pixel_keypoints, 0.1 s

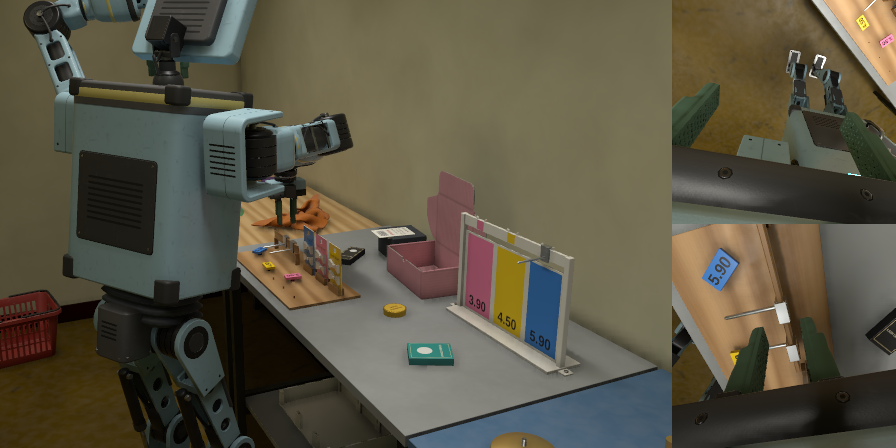R -147 -13 2232, 0 96 28, 91 -12 41, 30. L -455 -410 2046, 0 96 29, 84 15 -52, 110. Base. Camera 747, 0 -96 -28

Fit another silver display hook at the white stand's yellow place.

R449440502442501502458498502 L330206500 B500500500
